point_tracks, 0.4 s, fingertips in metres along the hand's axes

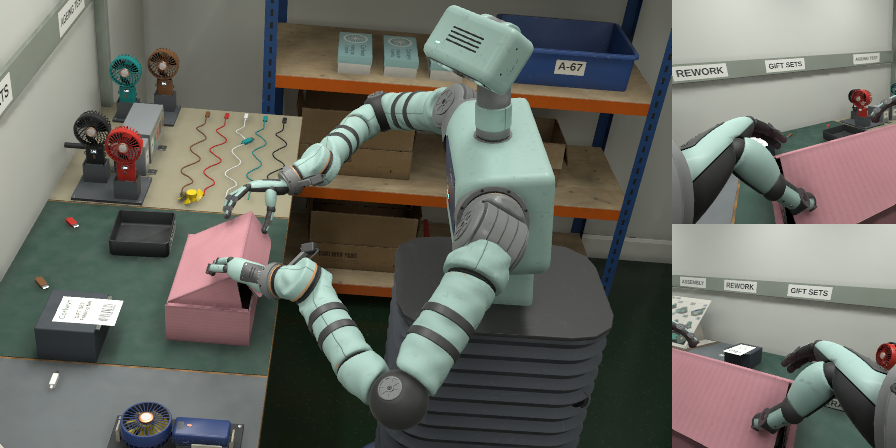R -184 -7 1886, -37 91 -21, -91 -40 -14, 69, tips 14 -3 104, 18 79 105, 4 79 105. L -191 95 1725, -32 20 93, 91 33 24, 71, tips 12 5 103, 17 -78 106, 3 -79 106. Base. Camera 1162, 7 -84 -53
0: (267.7, 167.5, 1.911)
1: (265.0, 228.3, 1.893)
2: (225.3, 211.0, 1.880)
3 thumb: (0.014, -0.003, 0.104)
4 index: (0.018, 0.079, 0.105)
5 middle: (0.004, 0.079, 0.105)
10: (248.1, 263.6, 1.614)
11: (255.9, 281.2, 1.737)
12: (210.4, 265.9, 1.714)
13 thumb: (0.012, 0.005, 0.103)
14 index: (0.017, -0.078, 0.106)
15 middle: (0.003, -0.079, 0.106)
base: (0.000, 0.000, 0.000)

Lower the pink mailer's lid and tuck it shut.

0: (270.5, 171.8, 1.915)
1: (259.4, 230.5, 1.896)
2: (227.7, 212.8, 1.881)
3 thumb: (0.013, 0.007, 0.105)
4 index: (0.018, 0.073, 0.106)
5 middle: (0.004, 0.075, 0.105)
10: (252.2, 269.1, 1.620)
11: (249.2, 283.9, 1.740)
12: (213.4, 267.8, 1.716)
13 thumb: (0.012, -0.007, 0.105)
14 index: (0.017, -0.076, 0.106)
15 middle: (0.003, -0.077, 0.106)
